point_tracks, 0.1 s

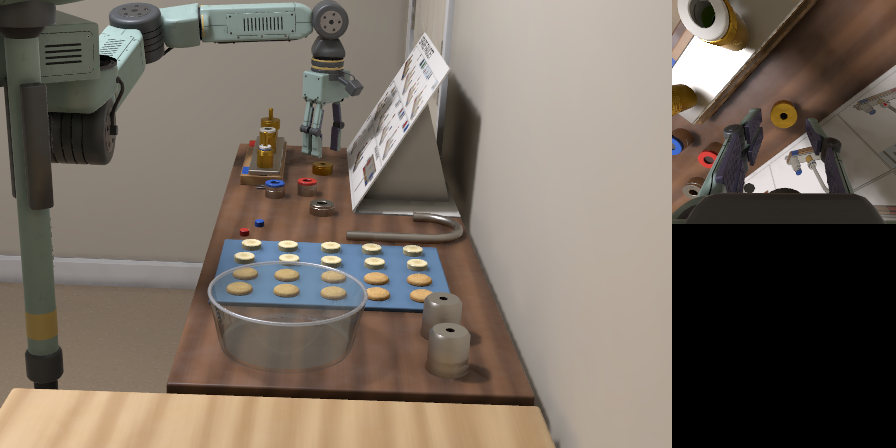R -24 -158 1969, -5 94 33, 67 -21 71, 56. Base. Camera 558, 5 -94 -33
0: (325.7, 83.7, 1.929)
1: (309.9, 146.5, 1.942)
2: (335.9, 140.5, 1.996)
base: (0.000, 0.000, 0.000)

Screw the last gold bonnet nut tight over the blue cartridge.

0: (325.1, 95.0, 1.938)
1: (309.3, 157.5, 1.950)
2: (335.2, 151.2, 2.004)
